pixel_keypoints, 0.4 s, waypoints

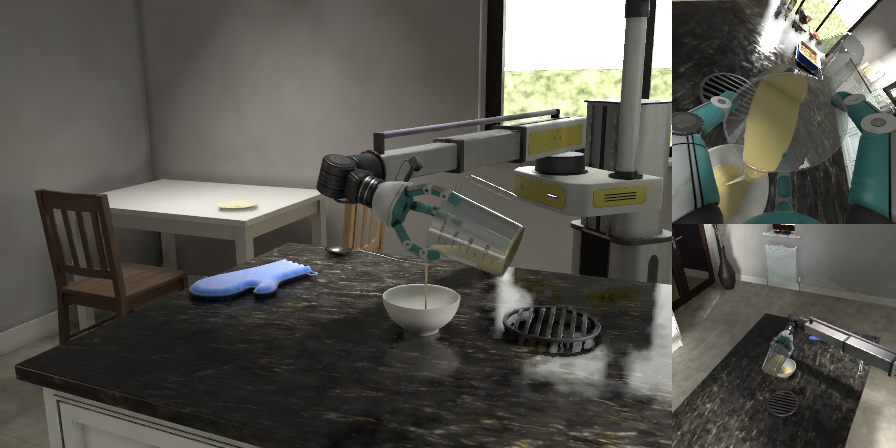R 207 4 1274, 84 40 -37, -44 12 -89, 109, tips 0 -63 146, 55 35 147, -51 29 147. Camera 509, -3 -97 -23

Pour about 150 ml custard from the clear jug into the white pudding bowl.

R553460500619489494600500505t500529498i460474493m539478491
